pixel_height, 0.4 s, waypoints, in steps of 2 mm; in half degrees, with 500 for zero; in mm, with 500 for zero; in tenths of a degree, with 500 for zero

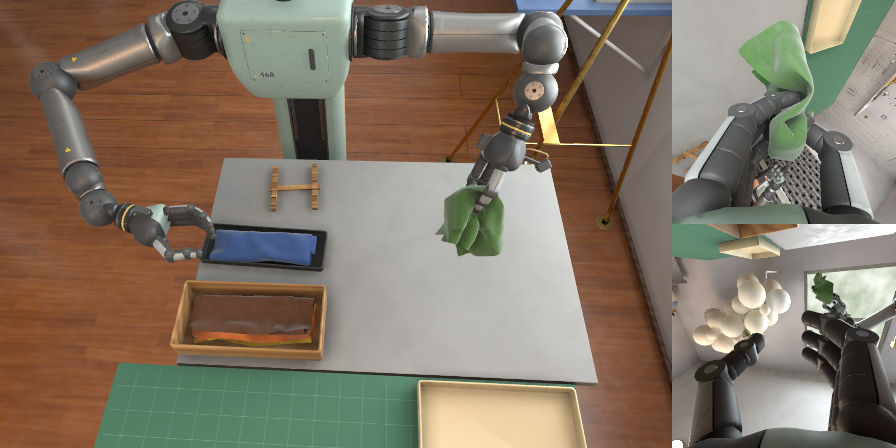R -310 869 527, 95 9 -30, 30 0 95, 39, tips 0 -30 145, 23 27 147, 0 27 147, -23 28 147. L 256 825 574, -38 74 -55, -5 -61 -79, 0, tips 0 8 144, 23 6 143, 0 -8 149, -23 4 143. Base. Camera 1870, -3 84 54, 100 4 0

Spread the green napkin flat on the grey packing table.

R200239500500500500501t500500500i500500500m500499500r500500500 L456198540504503503500t500485492i500501500m500515493r500501500 B500500500
